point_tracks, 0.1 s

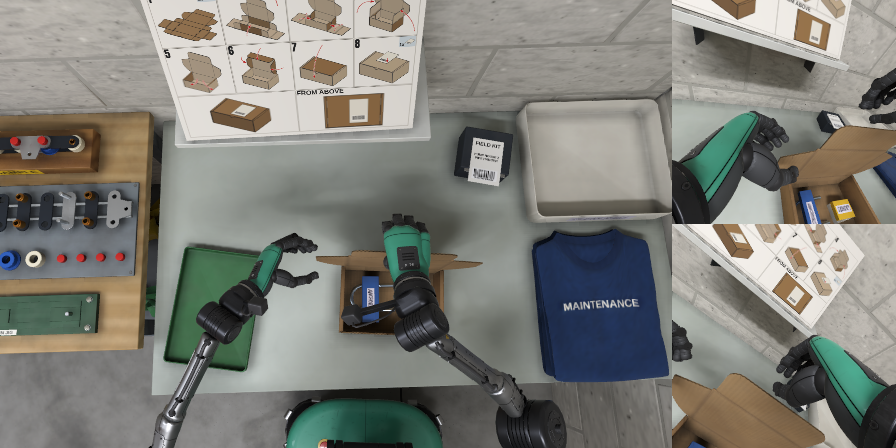R 100 29 896, -2 -11 99, -7 -99 -12, 14, tips 15 33 124, 21 61 126, 4 62 126, -13 62 121, -28 64 110. L -50 76 975, 81 4 59, 10 97 -20, 39, tips 15 -20 124, 21 -74 125, 4 -74 125, -13 -75 121, -27 -77 109. Base. Camera 1211, 0 -20 -98
0: (398.9, 249.5, 0.777)
1: (389.5, 247.5, 0.898)
2: (388.5, 229.6, 0.894)
3: (0.015, 0.033, 0.124)
4: (0.021, 0.061, 0.126)
5: (0.004, 0.062, 0.126)
6: (-0.013, 0.062, 0.121)
7: (-0.028, 0.064, 0.110)
10: (256.5, 261.2, 0.904)
11: (311.5, 275.3, 0.969)
12: (308.9, 246.2, 0.981)
13: (0.015, -0.020, 0.124)
14: (0.021, -0.074, 0.125)
15: (0.004, -0.074, 0.125)
16: (-0.013, -0.075, 0.121)
17: (-0.027, -0.077, 0.109)
base: (0.000, 0.000, 0.000)

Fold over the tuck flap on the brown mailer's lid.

0: (398.7, 249.0, 0.778)
1: (389.2, 247.2, 0.899)
2: (388.2, 229.1, 0.895)
3: (0.015, 0.032, 0.125)
10: (257.9, 260.0, 0.906)
11: (313.4, 273.1, 0.970)
12: (310.1, 243.9, 0.982)
13: (0.015, -0.019, 0.124)
17: (-0.027, -0.077, 0.110)
